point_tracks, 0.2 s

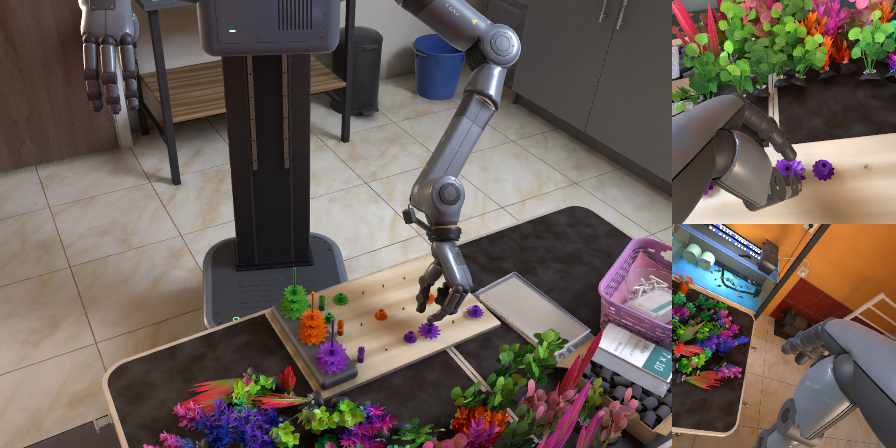R -302 -203 951, -3 80 60, 15 60 -79, 96, tips 17 -13 122, 29 106 123, 6 107 125, -18 107 121. L 176 165 1242, -43 83 35, -68 -55 48, 5, tips 17 -31 124, 25 -62 125, 6 -44 75, -13 -41 67. Camera 929, 3 -80 -60
0: (111.8, -0.3, 0.879)
1: (130.1, 66.6, 0.996)
2: (122.2, 100.9, 0.905)
3: (0.017, -0.013, 0.122)
4: (0.029, 0.106, 0.123)
5: (0.006, 0.107, 0.125)
6: (-0.018, 0.107, 0.121)
10: (459.7, 258.7, 1.200)
11: (423.2, 306.2, 1.248)
12: (433.1, 314.4, 1.236)
13: (0.017, -0.031, 0.124)
14: (0.025, -0.062, 0.125)
15: (0.006, -0.044, 0.075)
16: (-0.013, -0.041, 0.067)

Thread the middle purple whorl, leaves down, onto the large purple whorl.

0: (111.4, -0.4, 0.878)
1: (129.7, 66.6, 0.996)
2: (121.8, 100.9, 0.905)
10: (463.1, 260.7, 1.203)
11: (426.6, 308.0, 1.251)
12: (436.6, 316.3, 1.239)
13: (0.016, -0.031, 0.124)
16: (-0.013, -0.040, 0.066)
